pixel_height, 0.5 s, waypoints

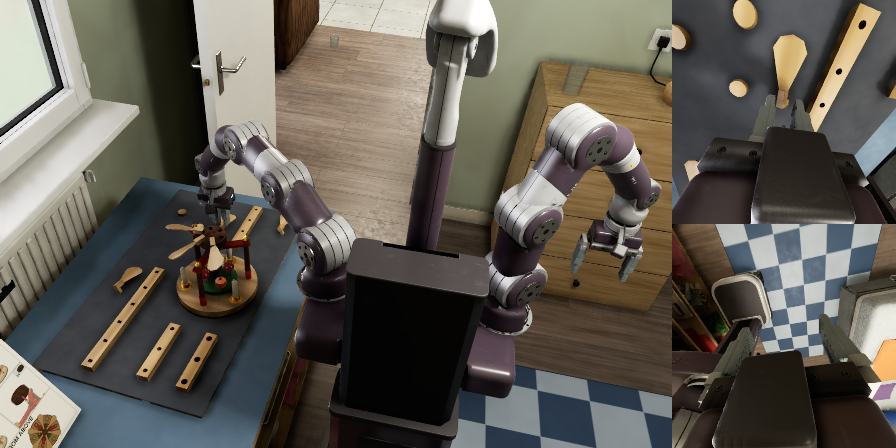R 633 868 899, 0 100 0, 98 0 -21, 94. L -289 1104 1302, 3 99 12, 98 -1 -18, 26. Base. Camera 1166, 3 65 76, 100 -5 0

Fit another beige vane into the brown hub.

R598269298500500500500 L221224039501499500500 B500500500
